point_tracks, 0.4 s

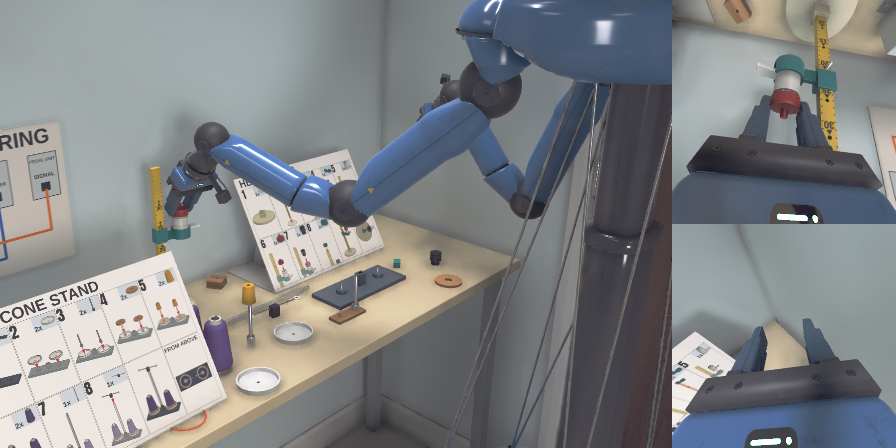R 260 -270 2068, -17 24 96, 98 -6 19, 52. L -360 -40 1696, -45 61 65, -70 22 -68, 38. Base. Camera 822, 1 -93 -36
0: (441.4, 109.9, 1.953)
1: (415.9, 127.0, 2.061)
2: (440.3, 126.2, 2.075)
10: (195.1, 171.3, 1.617)
11: (167.4, 208.1, 1.676)
12: (188.6, 203.0, 1.716)
base: (0.000, 0.000, 0.000)

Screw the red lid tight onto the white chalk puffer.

0: (441.3, 110.0, 1.954)
1: (415.8, 127.1, 2.061)
2: (440.3, 126.2, 2.075)
10: (191.8, 172.4, 1.611)
11: (164.2, 208.5, 1.674)
12: (191.3, 203.2, 1.716)
